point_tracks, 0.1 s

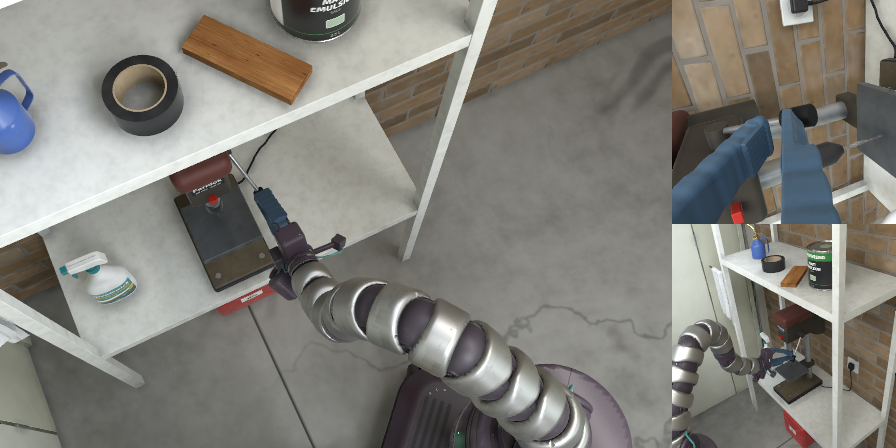R -154 -52 1592, -45 -69 57, 14 57 81, 12. Camera 2319, 1 -34 -94
0: (286.2, 238.0, 1.524)
1: (261.4, 194.1, 1.579)
2: (264.6, 203.1, 1.604)

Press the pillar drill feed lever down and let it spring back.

0: (284.4, 234.4, 1.546)
1: (259.9, 191.6, 1.602)
2: (263.1, 200.5, 1.628)
